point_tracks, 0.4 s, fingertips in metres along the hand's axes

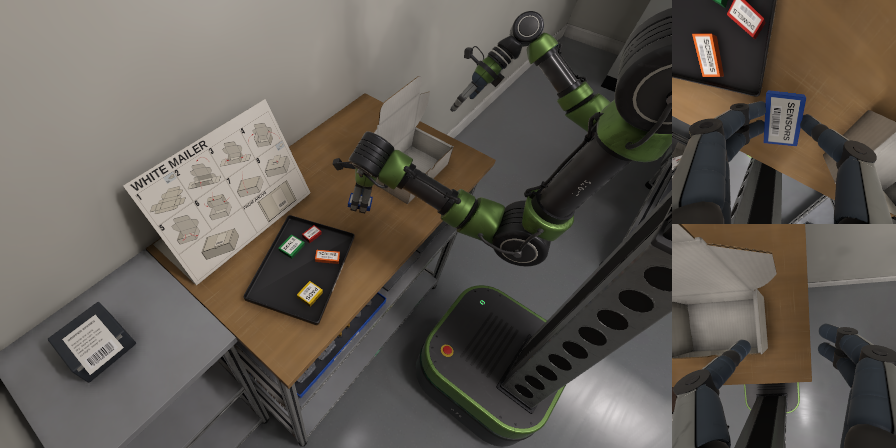R 373 -366 1212, -29 39 87, 64 -60 48, 75, tips 0 -47 146, 12 46 147, -12 46 147. L 64 -65 1085, -11 60 79, 20 -77 61, 35, tips 0 25 145, 12 -26 147, -12 -27 146. Base. Camera 929, 1 -61 -79
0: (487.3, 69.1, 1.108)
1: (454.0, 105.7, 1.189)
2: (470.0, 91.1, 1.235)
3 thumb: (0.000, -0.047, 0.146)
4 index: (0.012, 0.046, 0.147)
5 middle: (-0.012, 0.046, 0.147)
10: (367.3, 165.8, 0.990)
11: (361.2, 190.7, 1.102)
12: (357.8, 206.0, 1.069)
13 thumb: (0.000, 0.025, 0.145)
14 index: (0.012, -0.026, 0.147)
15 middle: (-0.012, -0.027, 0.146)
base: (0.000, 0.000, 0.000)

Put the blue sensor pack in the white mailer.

0: (487.4, 69.1, 1.108)
1: (454.0, 105.8, 1.189)
2: (470.1, 91.1, 1.236)
4 index: (0.012, 0.046, 0.146)
10: (387.4, 151.0, 1.012)
11: (381.9, 178.4, 1.120)
12: (375.0, 187.7, 1.099)
13 thumb: (0.000, 0.013, 0.142)
14 index: (0.012, -0.015, 0.144)
15 middle: (-0.012, -0.017, 0.144)
